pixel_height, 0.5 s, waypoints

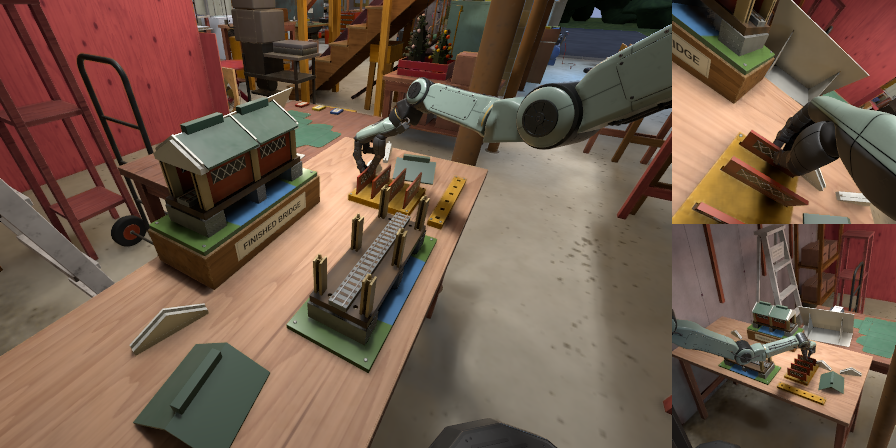R 103 429 876, -3 100 1, -86 -3 50, 0, tips 20 46 148, 31 65 150, 9 65 150, -13 48 75. Base. Camera 508, 1 59 81, 100 -2 0

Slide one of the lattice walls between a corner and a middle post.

R367157117500501501499t501512496i499494498m500495498r500501494 B500500500
